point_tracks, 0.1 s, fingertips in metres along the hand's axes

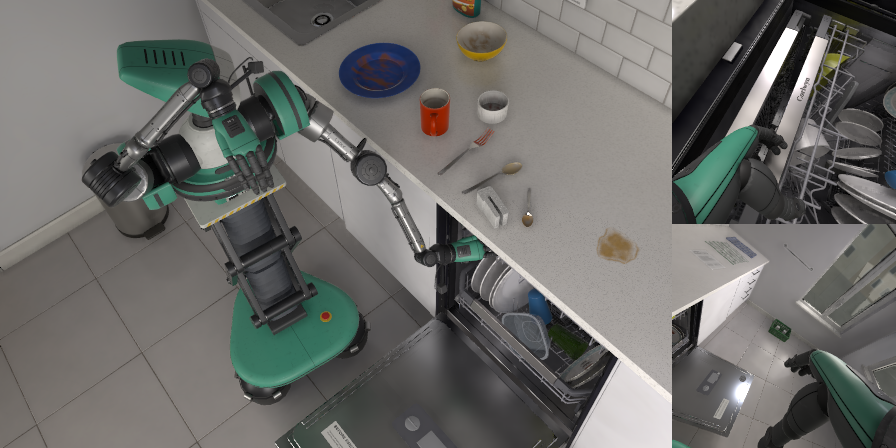R -171 -122 1373, 12 58 80, 50 66 -56, 96, tips 15 -12 123, 21 106 124, 4 106 125, -13 107 122, -28 104 102. L 472 92 2041, 60 0 80, -78 22 58, 73, tips 15 -3 125, 24 -91 126, 6 -90 125, -10 -40 66, -22 -39 60. Camera 2547, -12 -58 -80
0: (241.1, 126.0, 1.277)
1: (243.2, 149.4, 1.406)
2: (266.7, 182.8, 1.341)
3 thumb: (0.015, -0.012, 0.123)
4 index: (0.021, 0.106, 0.124)
5 middle: (0.004, 0.106, 0.125)
6 ring: (-0.013, 0.107, 0.122)
7 little: (-0.028, 0.104, 0.102)
10: (467.7, 253.5, 1.944)
11: (470.8, 254.8, 2.068)
12: (497.7, 249.1, 2.014)
13 thumb: (0.015, -0.003, 0.125)
14 index: (0.024, -0.091, 0.126)
15 middle: (0.006, -0.090, 0.125)
16 ring: (-0.010, -0.040, 0.066)
17 little: (-0.022, -0.039, 0.060)

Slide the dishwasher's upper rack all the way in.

0: (241.7, 125.7, 1.277)
1: (243.6, 149.1, 1.406)
2: (267.1, 182.5, 1.341)
10: (462.2, 256.3, 1.936)
11: (462.5, 257.7, 2.066)
12: (496.2, 251.7, 1.998)
13 thumb: (0.015, 0.012, 0.123)
14 index: (0.024, -0.105, 0.124)
15 middle: (0.004, -0.118, 0.122)
17 little: (-0.022, -0.040, 0.059)
